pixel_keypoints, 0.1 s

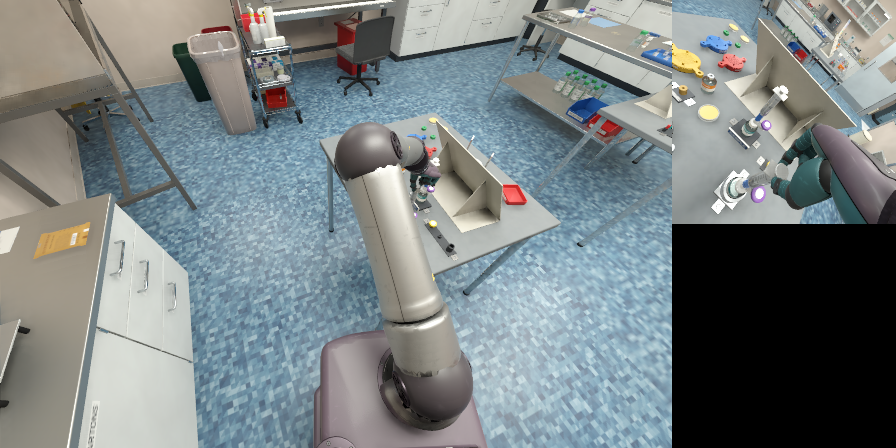R 285 -130 902, 0 61 80, 84 -43 34, 3, tips 15 33 124, 16 57 125, 7 45 63, -10 43 56, -22 42 51. Base. Camera 1748, 0 -59 -80

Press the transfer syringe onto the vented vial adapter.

R590403503578445504581442500t501515495i502487495m500500500r500500500l500500500 B500500500
